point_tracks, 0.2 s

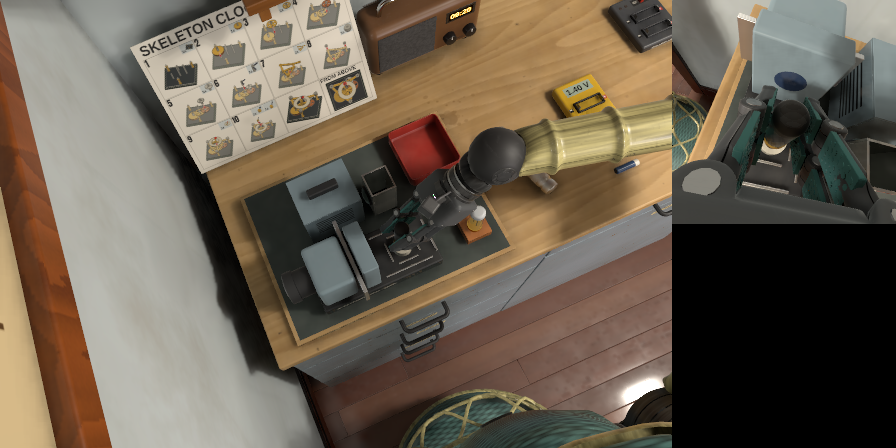R 115 18 1003, -56 52 64, -39 -85 35, 26. Camera 1086, -11 -34 -93
0: (446.1, 195.7, 0.926)
1: (405.4, 244.2, 0.995)
2: (394.4, 222.2, 1.011)

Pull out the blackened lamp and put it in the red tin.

0: (448.3, 184.4, 0.921)
1: (406.0, 231.5, 0.992)
2: (397.3, 214.3, 1.005)
